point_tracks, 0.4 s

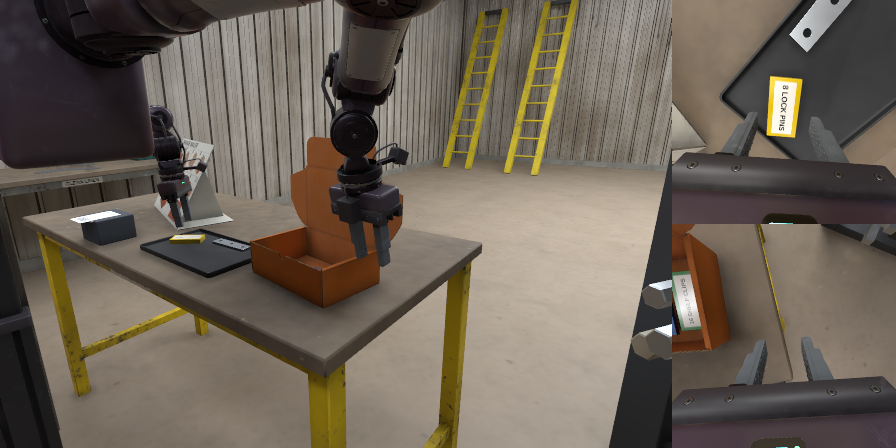R 61 50 675, 17 90 41, 68 19 -70, 40. L -444 -13 1179, 13 95 28, 0 28 -96, 60. Base. Camera 1181, -2 -96 -28
0: (360.8, 185.8, 0.626)
1: (358.3, 248.8, 0.696)
2: (385.2, 257.5, 0.654)
10: (172.7, 178.1, 1.145)
11: (177.5, 222.4, 1.141)
12: (187.5, 214.9, 1.218)
base: (0.000, 0.000, 0.000)

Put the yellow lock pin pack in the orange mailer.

0: (360.8, 186.0, 0.627)
1: (358.2, 248.9, 0.697)
2: (385.1, 257.6, 0.654)
10: (176.1, 194.0, 1.159)
11: (180.3, 238.0, 1.153)
12: (190.7, 229.4, 1.233)
